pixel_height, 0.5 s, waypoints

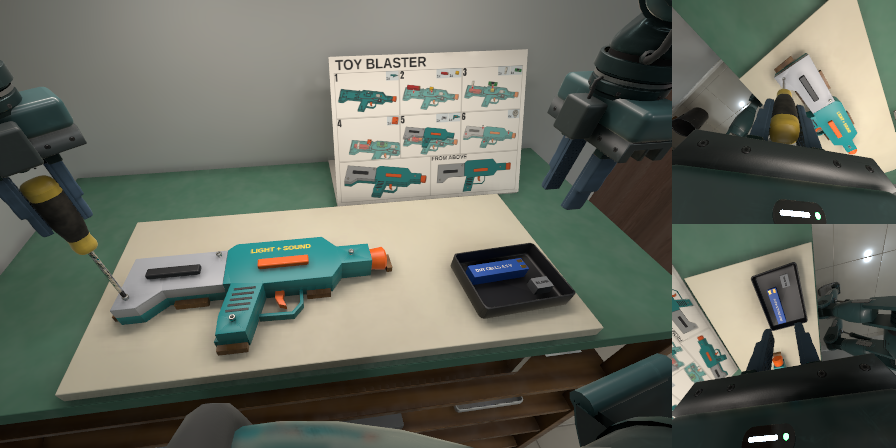R 279 238 317, 0 100 0, 13 0 -99, 30. L -304 236 268, 0 100 0, 68 0 74, 29. Base. Head -19 43. Camera 460, 0 68 73, 100 0 0

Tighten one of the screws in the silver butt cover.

R563188221 L061215221500639500472 B500500500
